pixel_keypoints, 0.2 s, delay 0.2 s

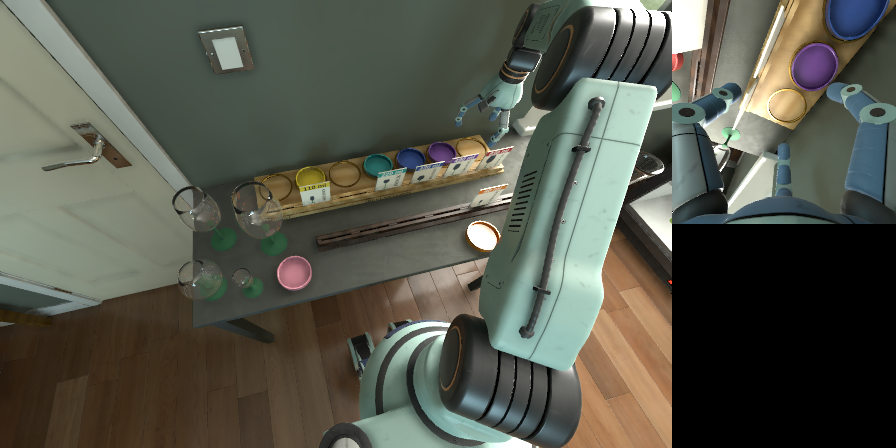R 412 -276 766, 0 47 88, -22 -86 46, 105, tips 0 -60 147, 52 30 147, -52 30 147. Base. Head -14 62. Camera 717, 0 -47 -88

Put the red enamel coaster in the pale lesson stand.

R666296500655379498632331503t500500500i500500500m500501500 B520446500 E501500
